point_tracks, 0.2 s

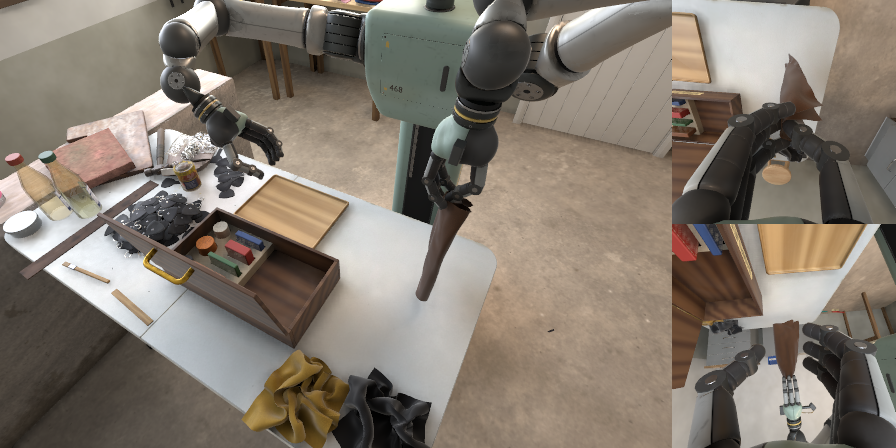R -158 -136 803, 70 66 26, 46 -70 55, 44, tips 0 -31 145, 23 30 147, 0 30 146, -23 30 147. L 190 -52 613, -2 66 76, 86 40 -33, 0, tips 0 8 145, 23 3 144, 0 -8 150, -23 2 144. Base. Camera 729, -4 -67 -74
0: (222.6, 123.2, 0.772)
1: (256.3, 171.3, 0.785)
2: (272.4, 154.1, 0.820)
3: (0.000, -0.031, 0.145)
4: (0.023, 0.030, 0.147)
5: (0.000, 0.030, 0.146)
6: (-0.023, 0.030, 0.147)
10: (466.7, 133.5, 0.523)
11: (451.6, 194.8, 0.610)
12: (440.4, 190.5, 0.617)
13: (0.000, 0.008, 0.145)
14: (0.023, 0.003, 0.144)
15: (0.000, -0.008, 0.150)
16: (-0.023, 0.002, 0.144)
base: (0.000, 0.000, 0.000)

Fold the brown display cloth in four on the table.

0: (222.8, 123.1, 0.772)
1: (256.4, 171.4, 0.785)
2: (272.7, 154.0, 0.820)
3: (0.000, -0.032, 0.145)
4: (0.023, 0.029, 0.146)
6: (-0.023, 0.029, 0.147)
10: (477.5, 141.3, 0.522)
11: (456.7, 201.1, 0.611)
12: (445.6, 196.3, 0.616)
13: (0.000, -0.003, 0.140)
14: (0.023, 0.003, 0.145)
15: (0.000, 0.005, 0.144)
